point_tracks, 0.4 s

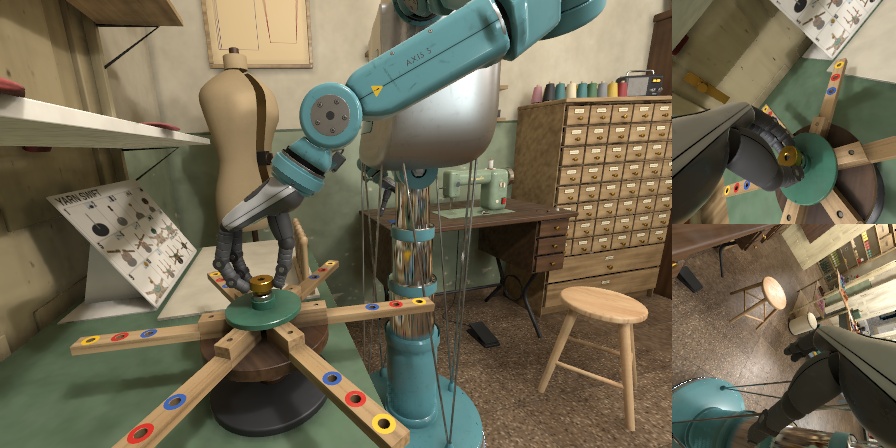R 227 -40 1176, 2 100 -5, 100 -2 2, 96, tips 15 -12 123, 21 106 124, 4 106 125. L -98 73 415, 6 97 23, 100 -5 -2, 27, tips 16 -26 125, 24 -67 126, 7 -69 125. Base. Camera 329, -5 -97 -24
0: (394.7, 180.4, 1.182)
1: (380.2, 212.5, 1.175)
2: (411.0, 211.9, 1.177)
3: (0.015, -0.012, 0.123)
4: (0.021, 0.106, 0.124)
5: (0.004, 0.106, 0.125)
10: (250.3, 188.0, 0.387)
11: (278.6, 277.6, 0.415)
12: (243.6, 279.3, 0.415)
13: (0.016, -0.026, 0.125)
14: (0.024, -0.067, 0.126)
15: (0.007, -0.069, 0.125)
base: (0.000, 0.000, 0.000)

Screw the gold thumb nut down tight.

0: (394.7, 180.4, 1.181)
1: (380.2, 212.4, 1.174)
2: (411.0, 211.9, 1.177)
10: (249.8, 188.5, 0.387)
11: (281.6, 272.9, 0.431)
12: (238.3, 285.5, 0.398)
13: (0.016, -0.020, 0.125)
14: (0.024, -0.075, 0.126)
15: (0.007, -0.076, 0.125)
